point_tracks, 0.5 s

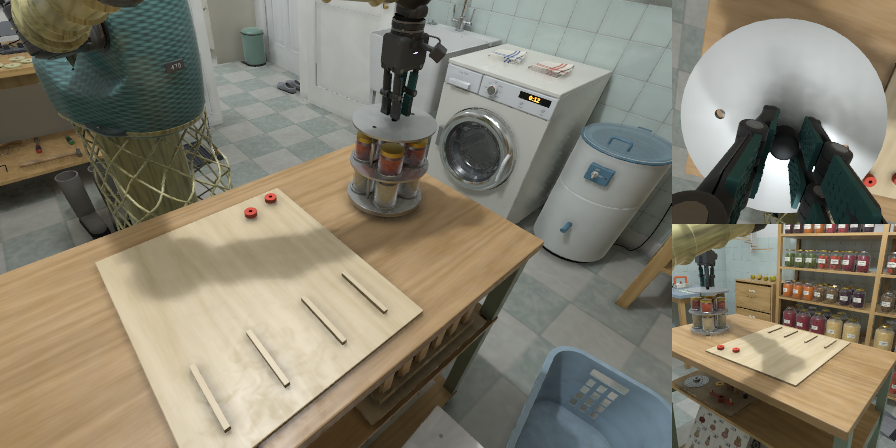R 133 -260 797, -3 76 65, -79 38 -48, 21. Base. Camera 565, 3 -76 -65
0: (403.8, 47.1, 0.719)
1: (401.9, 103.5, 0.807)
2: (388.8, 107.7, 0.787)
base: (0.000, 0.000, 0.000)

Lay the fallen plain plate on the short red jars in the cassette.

0: (402.9, 53.7, 0.727)
1: (400.2, 109.1, 0.813)
2: (389.1, 112.8, 0.797)
